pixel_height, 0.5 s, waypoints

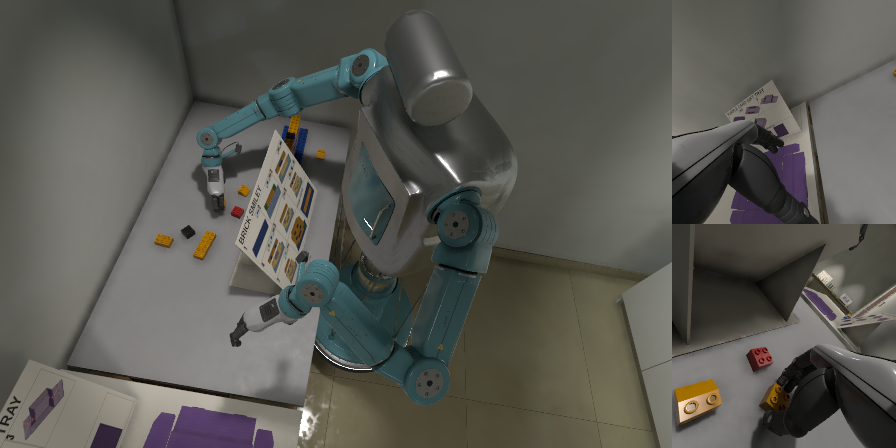R -256 1209 863, 0 100 0, 11 0 -99, 37, tips 15 20 124, 21 73 125, 4 72 125. L -55 917 324, 0 100 0, 94 -1 35, 96, tips 15 12 123, 21 -106 124, 4 -106 125. Base. Camera 1232, 9 83 55, 99 -11 0

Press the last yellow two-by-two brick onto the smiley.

R220201019500502500476t500502500i500490500m500491500 L263328314500500500500 B500500500
